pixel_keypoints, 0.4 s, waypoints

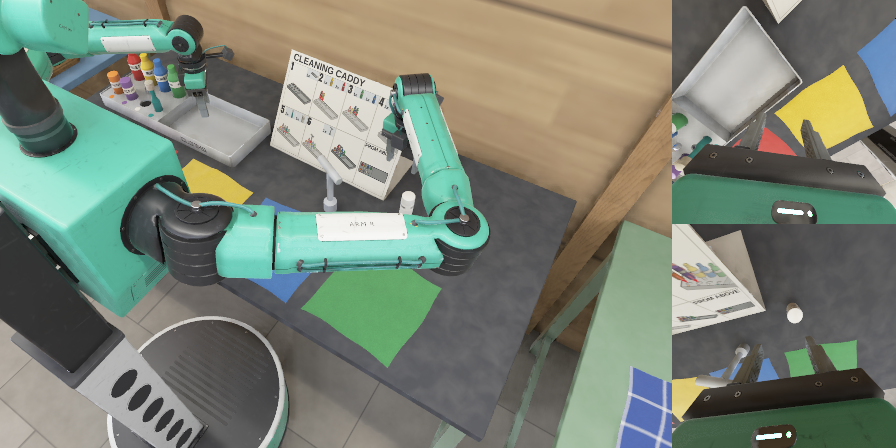R 165 -154 1125, 0 60 80, 79 48 -37, 62. L -363 -327 1257, -1 61 79, 13 79 -60, 52. Base. Camera 1008, 0 -61 -79

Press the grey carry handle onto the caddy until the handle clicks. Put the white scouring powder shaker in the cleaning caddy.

R584370532564413529591435528 L386283473391353474397327475 B500500500
